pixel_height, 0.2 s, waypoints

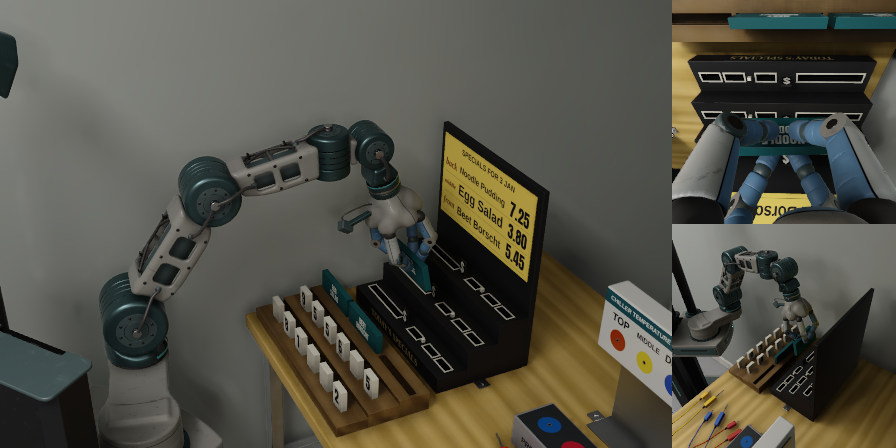R 142 912 1494, 32 94 12, 31 -22 92, 20, tips 0 -20 157, 20 0 157, 0 18 156, -18 0 157. Base. Camera 1101, 0 49 87, 100 0 0

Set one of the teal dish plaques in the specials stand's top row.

R417239189498500501485t500506497i487500494m501490496r510500495 B500500500
